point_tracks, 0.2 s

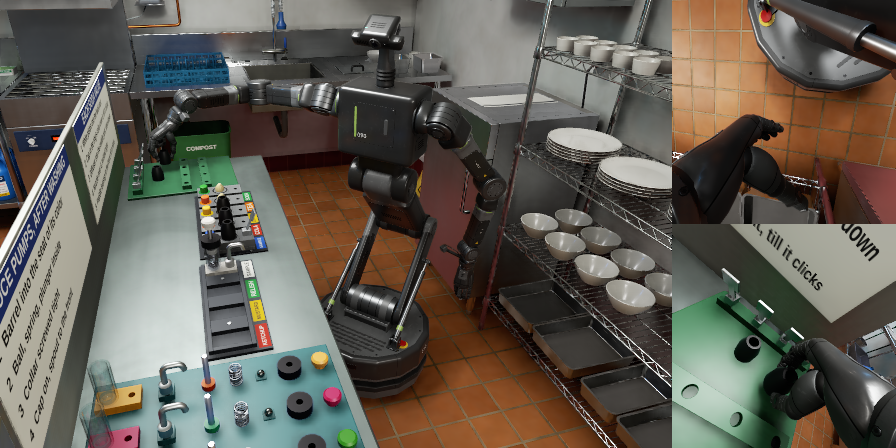R -645 -255 1895, -1 86 50, -93 17 -32, 33, tips 15 23 124, 24 72 125, 6 71 125, -10 40 59, -21 40 54. L 541 248 2143, 36 28 89, 36 -92 15, 96, tips 15 12 123, 21 -106 124, 4 -106 125, -13 -107 122, -28 -104 102. Base. Camera 1705, 2 -87 -50
0: (158.7, 124.6, 1.835)
1: (171.2, 154.4, 1.903)
2: (156.6, 156.2, 1.886)
3: (0.015, 0.023, 0.124)
4: (0.024, 0.072, 0.125)
5: (0.006, 0.071, 0.125)
6: (-0.010, 0.040, 0.059)
7: (-0.021, 0.040, 0.054)
10: (457.9, 276.0, 2.036)
11: (466.3, 268.6, 2.151)
12: (457.5, 294.1, 2.134)
13: (0.015, 0.012, 0.123)
14: (0.021, -0.106, 0.124)
15: (0.004, -0.106, 0.125)
16: (-0.013, -0.107, 0.122)
17: (-0.028, -0.104, 0.102)
base: (0.000, 0.000, 0.000)

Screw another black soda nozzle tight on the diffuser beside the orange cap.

0: (163.3, 122.0, 1.797)
1: (173.5, 152.2, 1.867)
2: (163.3, 154.5, 1.848)
3: (0.017, 0.054, 0.114)
4: (0.022, 0.055, 0.121)
5: (0.006, 0.055, 0.120)
6: (-0.010, 0.041, 0.057)
7: (-0.021, 0.040, 0.053)
